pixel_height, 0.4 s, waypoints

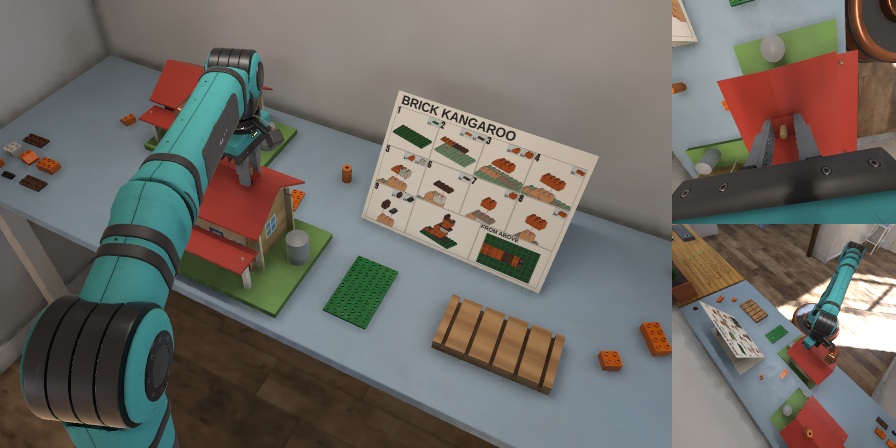R -169 761 829, 1 100 -1, -47 0 -88, 25. Base. Camera 977, 0 74 68, 100 0 0

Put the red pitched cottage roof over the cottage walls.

R250177206500500500475 B500500500
